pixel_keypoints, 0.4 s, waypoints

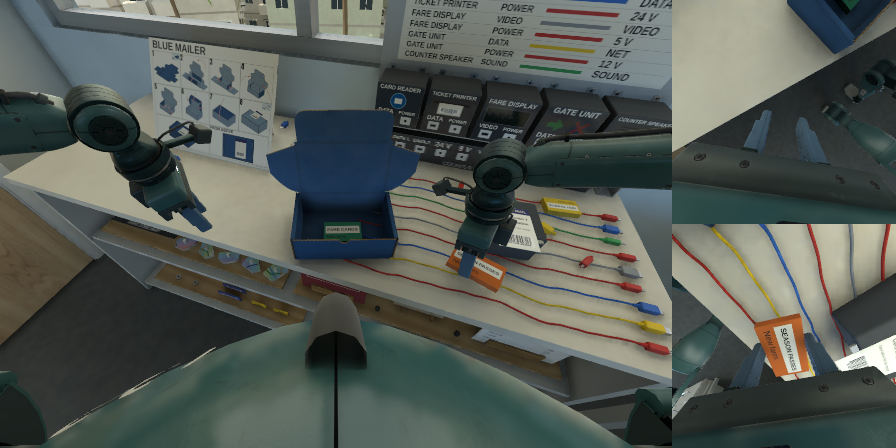R 261 69 516, 14 72 68, 61 -60 52, 55. L -249 -14 489, 13 53 84, 49 70 -52, 36. Base. Head 0 50. Camera 1256, 0 -64 -77

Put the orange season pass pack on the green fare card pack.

R571419475566516484571478490 L320419500 B500500500
